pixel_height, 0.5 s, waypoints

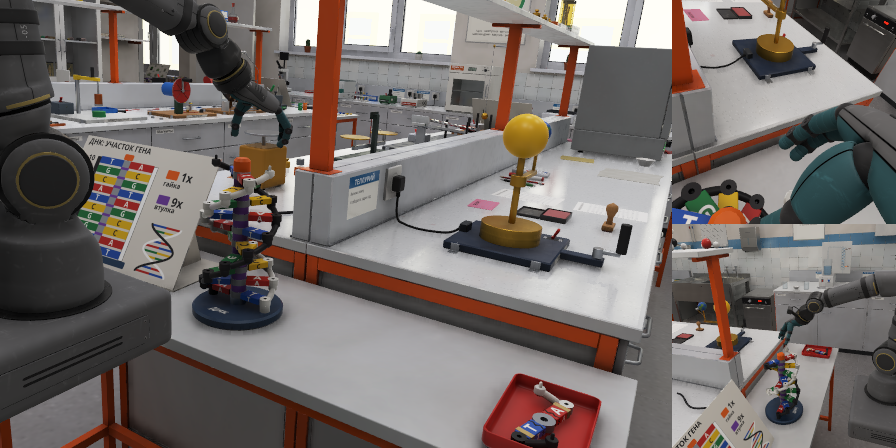R -128 135 1027, -14 86 49, 99 11 10, 68, tips 13 -1 105, 18 80 105, 3 80 105. Base. Camera 487, 2 27 96, 100 -7 0

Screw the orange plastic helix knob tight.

R293127373501479499501t500499500i500501500m500501500 B500500500
